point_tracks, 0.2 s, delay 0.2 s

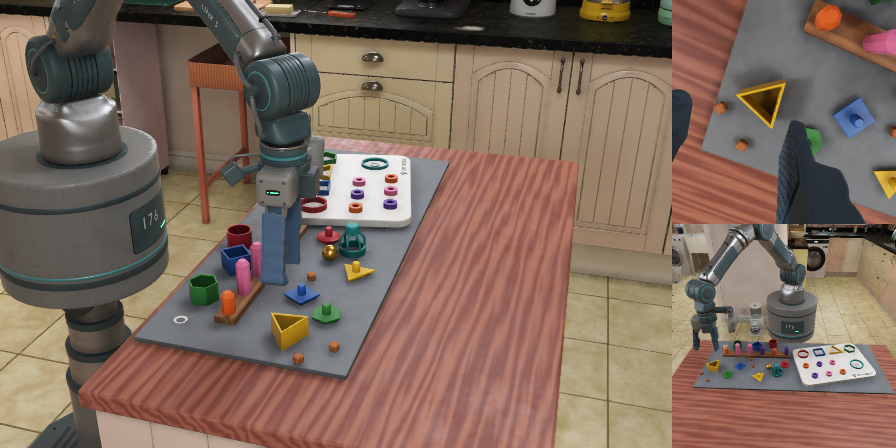R -68 46 1123, 0 90 44, 20 -43 88, 63. Base. Camera 669, 0 -90 -44
0: (283.9, 177.2, 1.070)
1: (278.9, 269.9, 1.087)
2: (293.7, 242.2, 1.160)
base: (0.000, 0.000, 0.000)

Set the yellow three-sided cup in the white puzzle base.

0: (284.7, 201.5, 1.086)
1: (279.8, 292.4, 1.103)
2: (294.4, 263.8, 1.176)
